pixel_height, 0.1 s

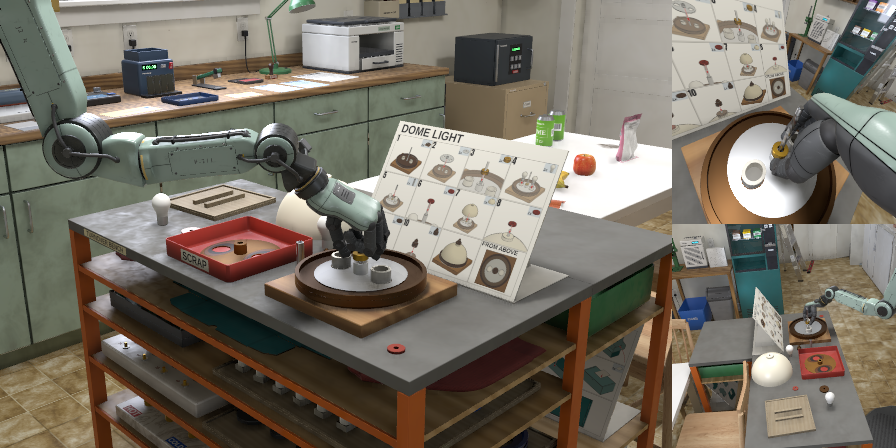R 41 514 1390, 9 94 32, 96 0 -27, 22, tips 19 28 148, 20 85 150, 8 52 89, -14 49 80. Base. Camera 606, 0 31 95, 100 1 0

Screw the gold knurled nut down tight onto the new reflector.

R360250092501476500501t500501500i500499500m500500500r500500500 B500500500
